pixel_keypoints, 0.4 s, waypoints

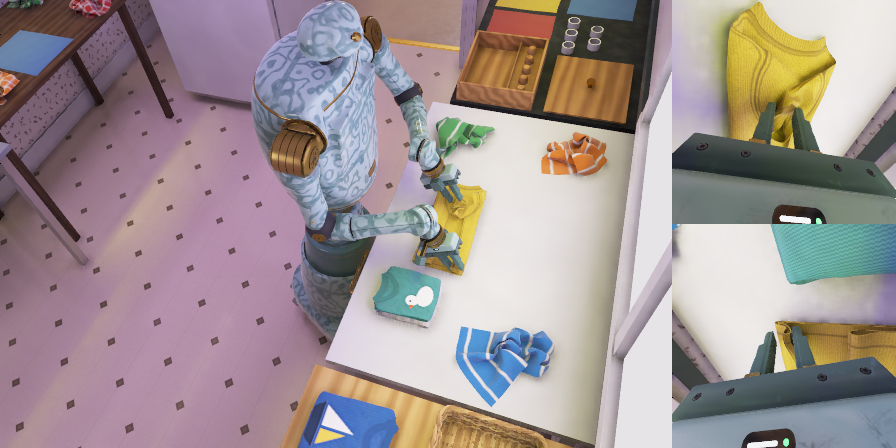R 347 121 1701, 56 64 53, -74 11 66, 24. L 372 -84 1842, 57 64 52, 74 -12 -66, 24. Base. Camera 2279, -11 -61 -79

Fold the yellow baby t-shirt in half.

R595520500 L595418500620455501607459501 B500500500
